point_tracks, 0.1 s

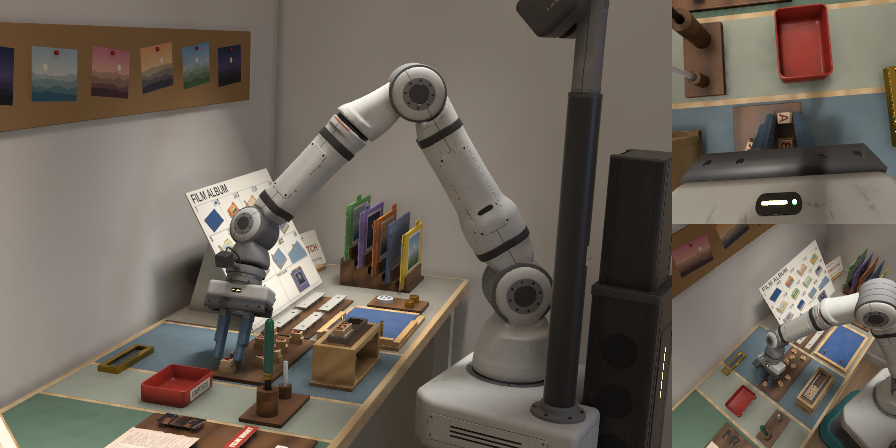R -184 222 1661, -18 95 -26, -95 -10 29, 27. Camera 581, 4 -98 -19
0: (241.9, 285.0, 1.693)
1: (240.4, 354.4, 1.654)
2: (215.3, 350.8, 1.668)

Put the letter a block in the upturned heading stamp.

0: (241.9, 285.1, 1.693)
1: (235.2, 353.8, 1.657)
2: (220.3, 351.7, 1.665)
